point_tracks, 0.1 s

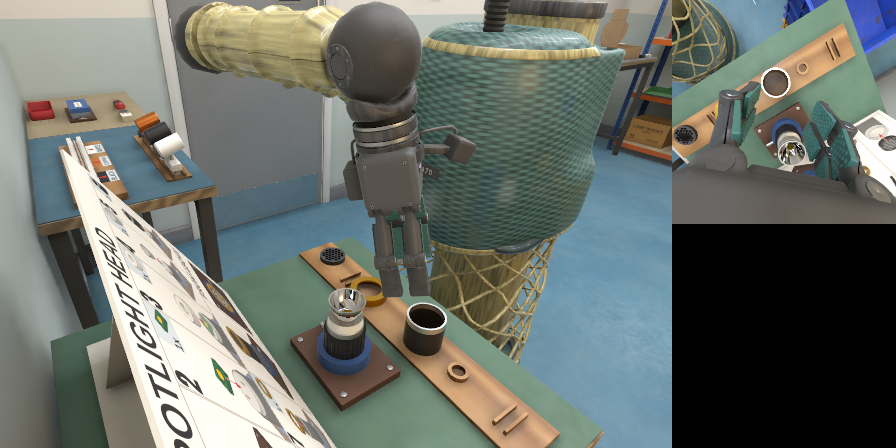R 83 46 476, 21 87 44, -21 48 -85, 64. Camera 420, 3 -86 -51
0: (390.7, 166.9, 0.423)
1: (408.5, 243.7, 0.512)
2: (403.7, 284.7, 0.441)

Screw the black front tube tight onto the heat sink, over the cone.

0: (399.2, 176.6, 0.425)
1: (407.1, 249.3, 0.519)
2: (413.0, 292.1, 0.446)
